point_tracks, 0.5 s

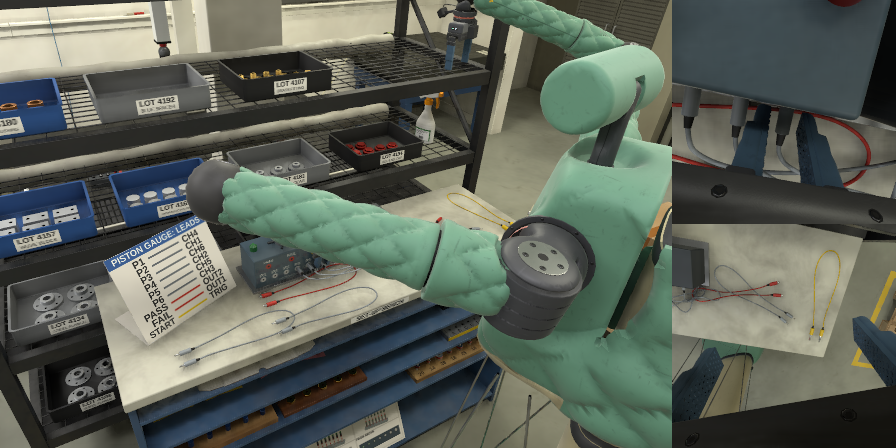R 380 -509 1537, -3 84 55, 60 -42 68, 110. L -42 115 1486, -20 63 75, 86 -26 44, 23. Camera 957, 3 -84 -55
0: (462.6, 20.3, 1.471)
1: (447.0, 65.1, 1.493)
2: (464.7, 56.9, 1.581)
10: (328.6, 236.9, 1.395)
11: (327.3, 258.7, 1.495)
12: (314.9, 263.0, 1.476)

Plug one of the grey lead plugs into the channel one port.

0: (462.3, 20.4, 1.473)
1: (446.7, 65.2, 1.494)
2: (464.4, 57.0, 1.582)
10: (330.0, 229.6, 1.361)
11: (327.4, 252.9, 1.460)
12: (315.4, 257.9, 1.438)
